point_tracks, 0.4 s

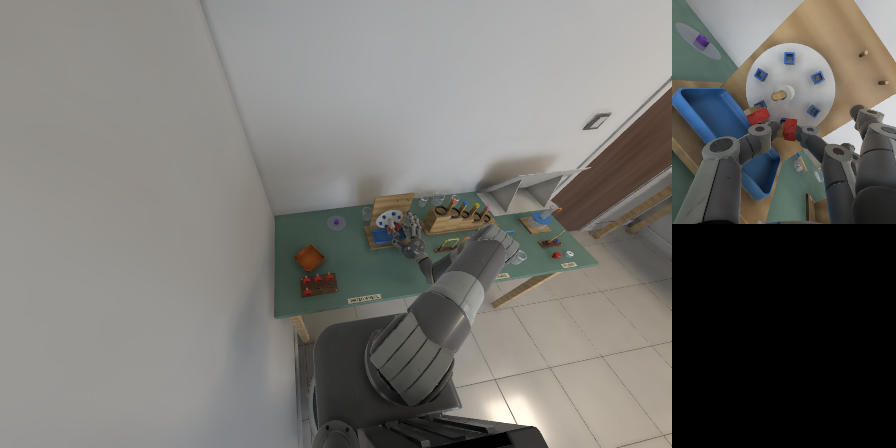R 318 23 1138, -39 -71 59, 61 -68 -40, 3, tips 0 -16 174, 30 95 176, 0 11 177, -30 95 176. Base. Camera 998, 0 -62 -79
0: (411.6, 245.7, 1.067)
1: (395.9, 229.1, 1.143)
2: (399.2, 226.0, 1.133)
3: (0.000, -0.016, 0.174)
4: (0.030, 0.095, 0.176)
5: (0.000, 0.011, 0.177)
6: (-0.030, 0.095, 0.176)
base: (0.000, 0.000, 0.000)

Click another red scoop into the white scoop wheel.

0: (411.5, 245.2, 1.069)
1: (396.1, 228.4, 1.144)
2: (398.9, 225.8, 1.136)
3: (0.000, -0.003, 0.169)
4: (0.030, 0.094, 0.176)
5: (0.000, -0.006, 0.169)
6: (-0.030, 0.095, 0.177)
